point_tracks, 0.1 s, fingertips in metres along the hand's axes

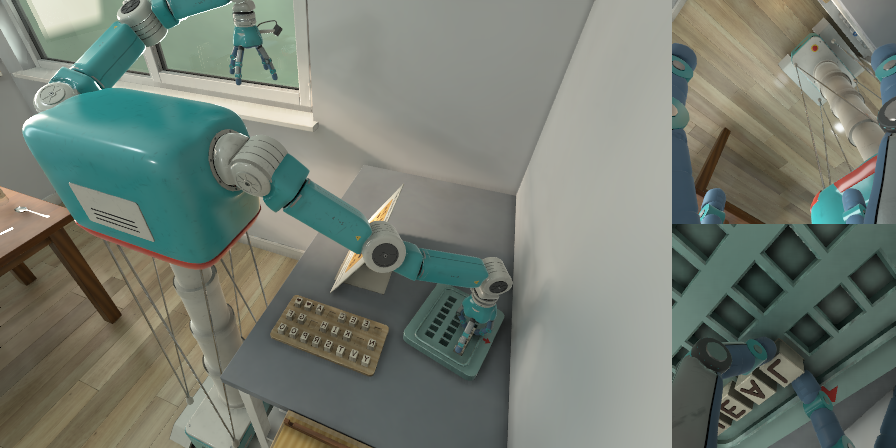R 376 288 974, 0 77 64, 79 39 -47, 19, tips 0 -16 123, 92 0 111, 0 17 124, -92 0 111. L -244 -443 1030, 1 76 65, 92 24 -30, 126, tips 0 73 123, 73 0 123, 0 -73 123, -73 0 123. Base. Camera 894, 0 -76 -65
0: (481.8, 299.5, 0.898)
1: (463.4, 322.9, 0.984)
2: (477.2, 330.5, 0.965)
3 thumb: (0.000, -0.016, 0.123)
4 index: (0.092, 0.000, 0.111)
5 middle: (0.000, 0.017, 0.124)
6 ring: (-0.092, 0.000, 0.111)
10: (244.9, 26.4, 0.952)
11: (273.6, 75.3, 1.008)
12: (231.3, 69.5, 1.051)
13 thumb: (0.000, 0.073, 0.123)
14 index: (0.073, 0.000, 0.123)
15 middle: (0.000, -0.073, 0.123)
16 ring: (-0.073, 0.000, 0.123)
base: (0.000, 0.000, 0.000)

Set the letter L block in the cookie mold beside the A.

0: (481.7, 299.7, 0.898)
1: (465.8, 324.5, 0.980)
2: (474.5, 329.3, 0.968)
3 thumb: (0.000, -0.014, 0.123)
5 middle: (0.000, 0.014, 0.123)
6 ring: (-0.093, 0.000, 0.111)
10: (245.0, 26.4, 0.952)
11: (273.7, 75.3, 1.008)
12: (231.4, 69.5, 1.051)
